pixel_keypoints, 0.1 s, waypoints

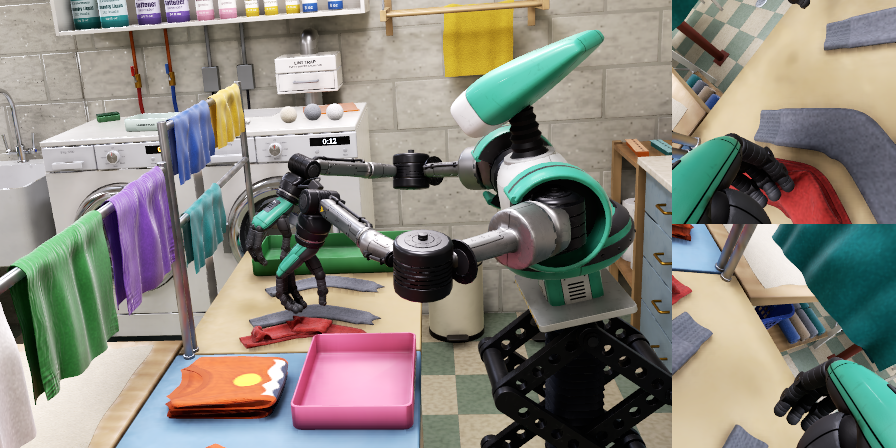R -145 77 1806, 8 96 28, -90 19 -40, 33, tips 15 23 124, 21 71 125, 4 71 125, -12 72 122, -27 74 109. L -51 158 1594, 33 93 16, 85 -22 -48, 34, tips 15 -22 124, 21 -71 125, 4 -71 125, -12 -72 122, -27 -73 109. Base. Camera 675, -8 -95 -29

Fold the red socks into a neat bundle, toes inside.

R431475499445546499427552501t500500500i500499500m500500500r500500500l500500500 L458529497485608499466613497t500501500i500500500m500500500r500500500l499501500 B500500500
